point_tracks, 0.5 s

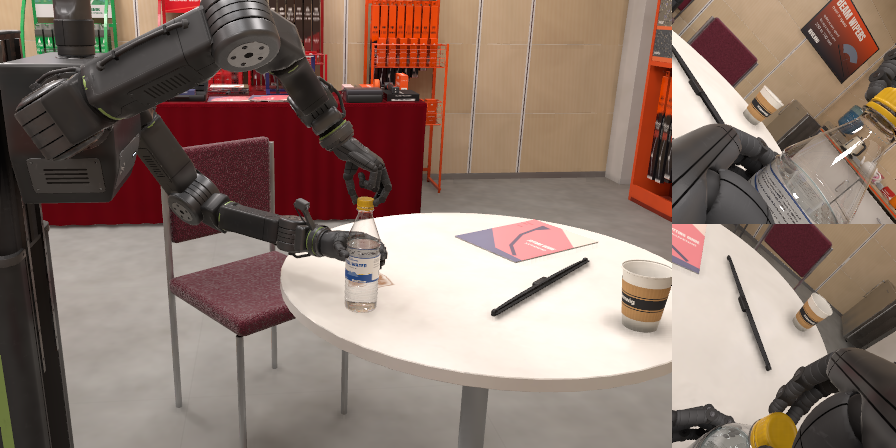R 54 -46 1247, -2 95 30, 100 4 -7, 23, tips 14 23 104, 20 57 105, 4 59 105, -8 34 53, -18 33 48. L 51 55 1274, 25 30 -92, -97 7 -25, 56, tips 13 -6 105, 17 -74 105, 3 -74 105, -10 -74 102, -22 -74 91. Camera 552, 1 -95 -31
0: (366.1, 133.1, 1.210)
1: (352.5, 197.5, 1.248)
2: (375.8, 198.3, 1.245)
3: (0.014, 0.023, 0.104)
4: (0.020, 0.057, 0.105)
5: (0.004, 0.059, 0.105)
6: (-0.008, 0.034, 0.053)
7: (-0.018, 0.033, 0.048)
10: (344.9, 232.2, 1.384)
11: (342.6, 253.7, 1.264)
12: (381.2, 250.5, 1.283)
13: (0.013, -0.006, 0.105)
14: (0.017, -0.074, 0.105)
15: (0.003, -0.074, 0.105)
16: (-0.010, -0.074, 0.102)
17: (-0.022, -0.074, 0.091)

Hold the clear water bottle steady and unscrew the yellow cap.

0: (366.2, 132.8, 1.209)
1: (358.2, 198.5, 1.240)
2: (370.5, 196.7, 1.252)
3: (0.015, 0.054, 0.090)
4: (0.018, 0.041, 0.099)
5: (0.005, 0.042, 0.098)
6: (-0.008, 0.034, 0.050)
7: (-0.017, 0.033, 0.045)
10: (344.7, 232.2, 1.384)
11: (346.2, 253.4, 1.267)
12: (377.2, 250.9, 1.282)
13: (0.012, -0.037, 0.098)
14: (0.017, -0.057, 0.103)
15: (0.003, -0.065, 0.104)
16: (-0.011, -0.071, 0.102)
17: (-0.022, -0.072, 0.092)
